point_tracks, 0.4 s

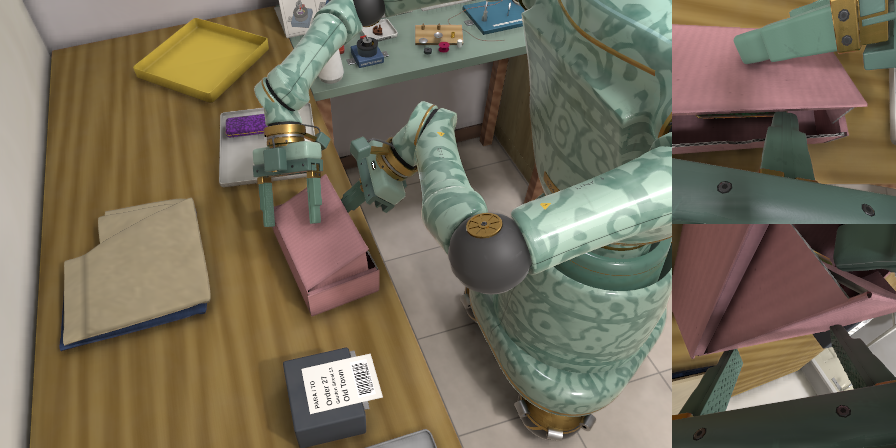R -74 -10 974, 7 100 1, 86 -6 -50, 82. L 9 -26 1001, -65 56 52, -13 -76 64, 0. Base. Camera 824, -6 -64 -77
0: (285.1, 145.3, 0.974)
1: (265.9, 219.0, 1.000)
2: (316.3, 215.0, 0.949)
10: (389.1, 165.2, 0.938)
11: (339.6, 203.5, 1.007)
12: (341.2, 212.1, 0.994)
base: (0.000, 0.000, 0.000)

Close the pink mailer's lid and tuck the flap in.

0: (295.1, 148.0, 0.985)
1: (266.9, 219.0, 1.000)
2: (320.9, 219.2, 0.960)
10: (399.5, 158.4, 0.933)
11: (348.9, 197.2, 1.002)
12: (350.6, 205.8, 0.989)
